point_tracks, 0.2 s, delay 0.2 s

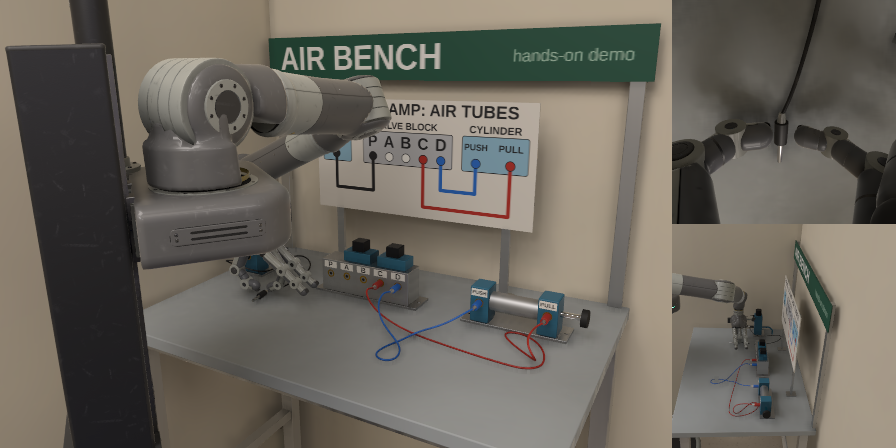R -173 157 1483, 12 97 23, 90 -1 -43, 19, tips 0 -23 158, 30 121 160, 0 20 160, -30 125 156. Base. Camera 577, -3 -96 -28
0: (255.4, 240.4, 1.455)
1: (256.1, 288.0, 1.491)
2: (270.0, 288.5, 1.475)
3: (0.000, -0.023, 0.158)
4: (0.030, 0.121, 0.160)
5: (0.000, 0.020, 0.160)
6: (-0.030, 0.125, 0.156)
base: (0.000, 0.000, 0.000)

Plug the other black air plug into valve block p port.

0: (255.8, 246.4, 1.459)
1: (258.4, 293.8, 1.493)
2: (268.5, 294.2, 1.481)
3: (0.000, -0.018, 0.158)
4: (0.030, 0.125, 0.157)
5: (0.000, 0.014, 0.160)
6: (-0.030, 0.125, 0.157)
